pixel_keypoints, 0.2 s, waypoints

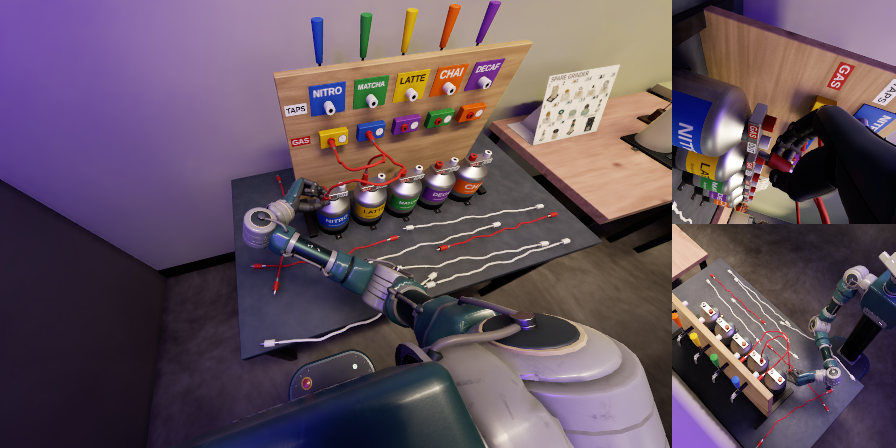R -35 -74 653, 88 -2 48, -28 -84 47, 12, tips 14 32 125, 24 59 126, 7 59 125, -10 43 56, -22 42 51. Base. Head -16 56. Camera 719, 0 -56 -83

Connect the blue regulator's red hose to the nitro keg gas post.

R443447532486448510484440503t502519494i498489496m499492496r500500500l500500500 B500500500
